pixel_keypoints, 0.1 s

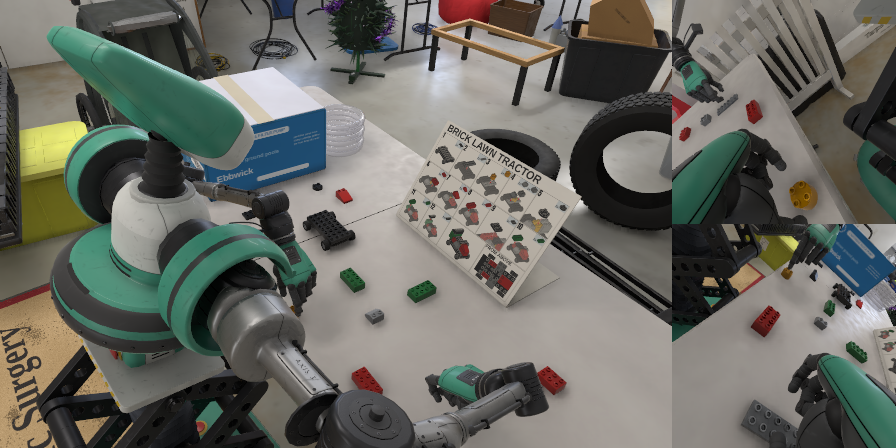R 208 350 940, -2 79 61, -54 -52 66, 29, tips 16 17 107, 16 77 108, 6 44 74, -10 40 66, -21 39 60. L -100 172 1135, -2 79 62, -53 -53 66, 35, tips 15 -12 125, 15 -81 125, 6 -43 75, -10 -40 66, -21 -39 60. Base. Camera 1629, 1 -79 -62

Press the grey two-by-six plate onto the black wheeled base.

R630724515628800512608767515t500500500i500500500m500500500r500500501l500500500 L452554500447601502461627498t500500500i500500500m500500500r500500499l500500500 B500500500
